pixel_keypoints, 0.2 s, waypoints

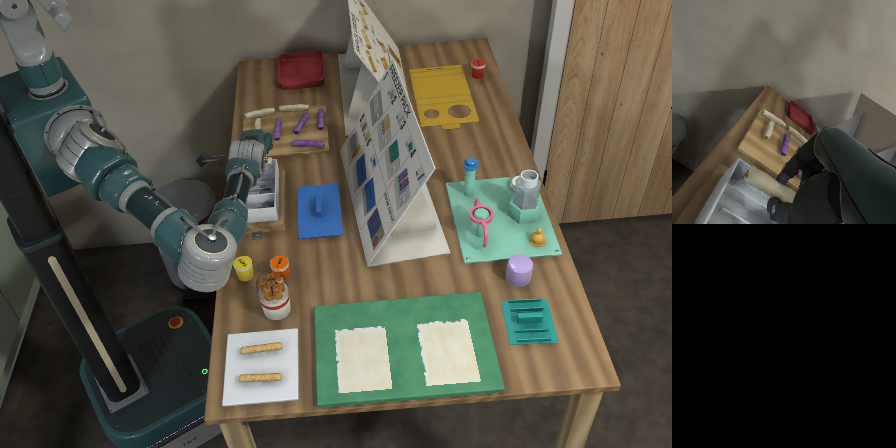R -203 -158 1743, 7 41 91, -7 -91 42, 6, tips 15 31 124, 16 60 125, 7 45 64, -10 43 57, -22 41 52. Base. Camera 1995, -8 -70 -71

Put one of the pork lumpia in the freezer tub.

R410372501419414502419405500t501506498i501494498m500500500r500500500l500500500 B500500500
